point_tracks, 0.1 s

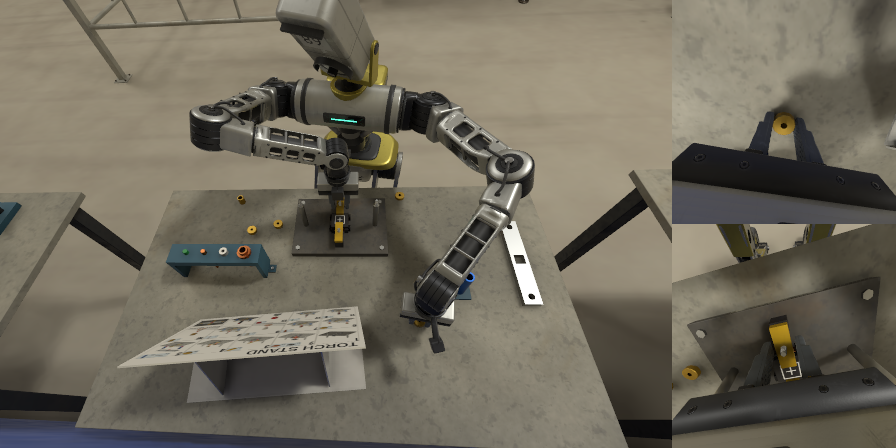R 12 -59 919, 7 54 84, 100 0 -8, 31. L 210 243 762, 7 54 84, -97 -14 18, 28. Base. Camera 800, -7 -54 -84
0: (336.7, 177.0, 0.819)
1: (330.7, 203.5, 0.921)
2: (347.6, 203.4, 0.917)
10: (427.5, 304.7, 0.661)
11: (408.9, 317.9, 0.766)
12: (428.6, 321.7, 0.757)
base: (0.000, 0.000, 0.000)

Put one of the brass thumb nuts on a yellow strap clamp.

0: (336.3, 174.1, 0.810)
1: (329.3, 201.1, 0.913)
2: (348.1, 201.1, 0.908)
10: (427.7, 302.4, 0.653)
11: (410.9, 316.5, 0.757)
12: (426.7, 319.5, 0.750)
